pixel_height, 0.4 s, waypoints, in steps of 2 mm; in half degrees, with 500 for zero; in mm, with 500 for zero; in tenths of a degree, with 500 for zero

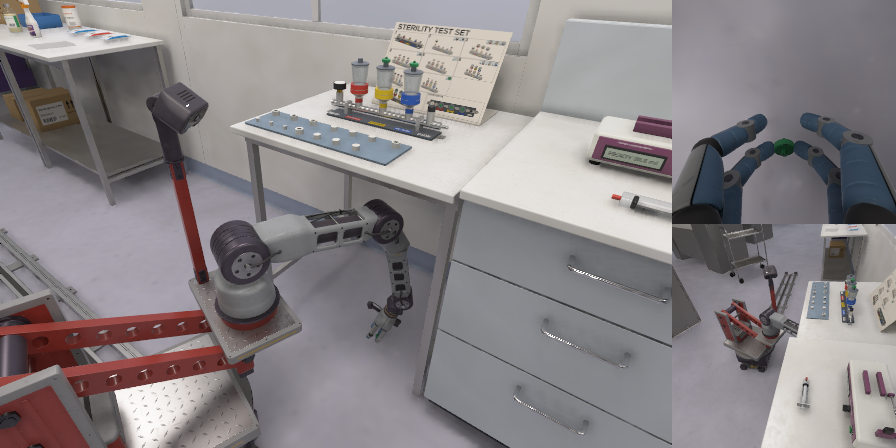R 161 1246 1097, -32 94 14, 41 0 91, 36, tips 19 -26 146, 18 26 147, -18 18 148, -18 -19 148. Base. Camera 1316, 0 55 83, 100 0 0

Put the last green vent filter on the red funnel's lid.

R376334035500502500501t500500500i500500500m500491497r500509497 B500500506
